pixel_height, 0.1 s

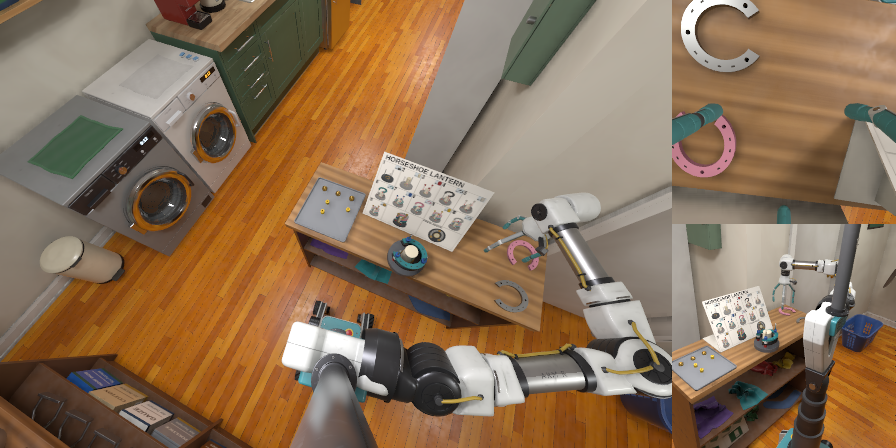R 631 873 311, -1 100 -1, -69 -1 72, 142, tips 0 -78 200, 67 38 200, -67 39 199. Base. Camera 1013, -1 91 42, 100 1 0

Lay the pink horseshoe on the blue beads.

R522245126501504498501t500500500i500500500m500500501 B500500500
